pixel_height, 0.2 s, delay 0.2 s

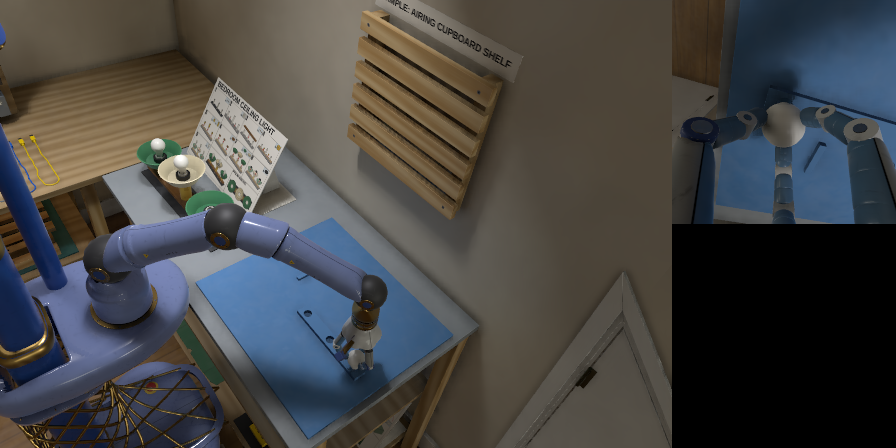R 147 1122 686, 0 100 0, -42 0 91, 35, tips 0 -26 146, 22 13 146, -22 12 146. Base. Camera 1200, 6 70 71, 100 -8 0

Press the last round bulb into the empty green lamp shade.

R356352090500500500485t500511495i485492492m516491493
